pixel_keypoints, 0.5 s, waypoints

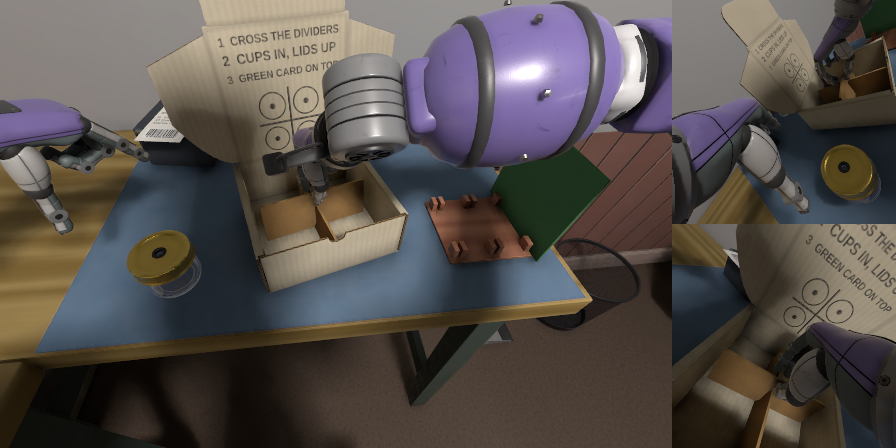R -33 -52 465, -3 60 80, -35 -76 55, 15, tips 15 32 123, 24 62 125, 7 62 125, -10 42 60. L -277 -45 364, 4 49 87, -50 76 -41, 72, tips 15 12 123, 16 -105 124, 6 -43 75, -10 -40 66. Base. Camera 394, 0 -67 -75

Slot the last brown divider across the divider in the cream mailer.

R473318468482447454474424467t500499501i500499500m500500500r500498505 L171317501239483503298406498t500500500i500500500m500500500r500500500
